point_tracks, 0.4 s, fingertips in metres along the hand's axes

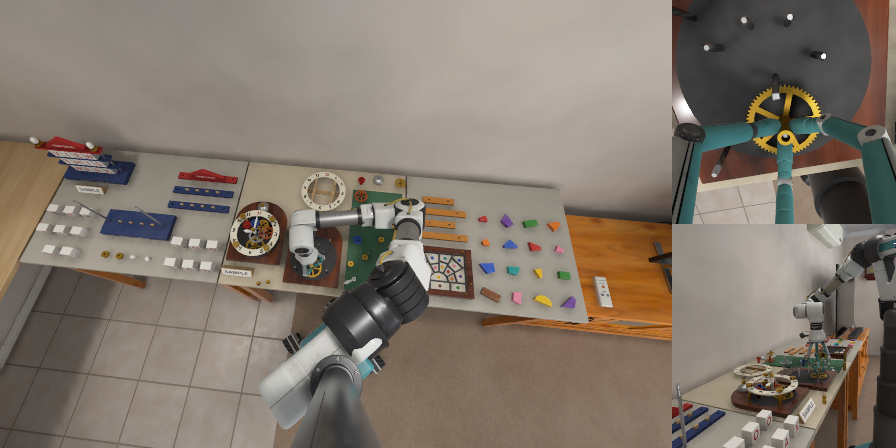R -102 175 1197, 3 42 91, 70 64 -32, 9, tips 0 -10 198, 9 7 199, -9 6 199. Base. Head -39 67. Camera 1228, 0 -39 -92
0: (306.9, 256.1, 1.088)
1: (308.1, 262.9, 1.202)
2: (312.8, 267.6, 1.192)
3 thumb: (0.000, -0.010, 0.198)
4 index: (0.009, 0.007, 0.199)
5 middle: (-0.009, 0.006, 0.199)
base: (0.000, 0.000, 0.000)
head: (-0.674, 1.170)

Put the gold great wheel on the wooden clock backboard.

0: (306.5, 254.9, 1.074)
1: (307.8, 261.9, 1.188)
2: (312.5, 266.7, 1.179)
3 thumb: (0.000, -0.011, 0.198)
4 index: (0.011, 0.007, 0.199)
5 middle: (-0.010, 0.006, 0.199)
